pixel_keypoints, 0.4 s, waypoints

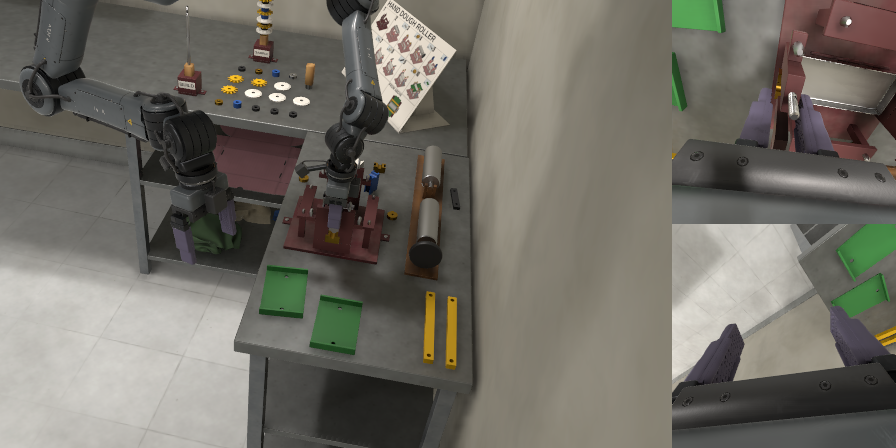R -227 31 1207, 4 83 55, 56 -48 68, 94. L -2 -13 1578, -9 78 62, 15 -61 78, 27. Base. Camera 1084, 10 -77 -62

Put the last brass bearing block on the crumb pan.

R363437500 L508389476505444481501466474 B500500500
